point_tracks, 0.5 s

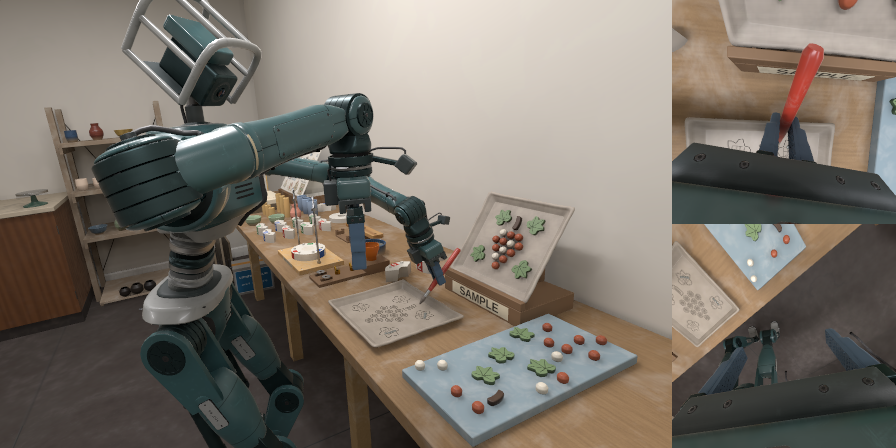R 34 39 647, 8 96 27, 0 27 -96, 110. L 272 144 1051, 42 84 33, 26 23 -94, 13. Base. Camera 528, -8 -96 -27
0: (350.9, 173.9, 0.614)
1: (354.2, 234.8, 0.709)
2: (358.3, 261.5, 0.584)
10: (421.7, 239.9, 1.011)
11: (440.8, 279.7, 1.036)
12: (434.5, 275.2, 1.066)
base: (0.000, 0.000, 0.000)

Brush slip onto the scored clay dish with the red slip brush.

0: (350.8, 173.6, 0.615)
1: (354.2, 234.5, 0.710)
2: (358.2, 261.0, 0.585)
10: (407.2, 239.6, 1.063)
11: (424.4, 276.8, 1.093)
12: (421.1, 274.2, 1.112)
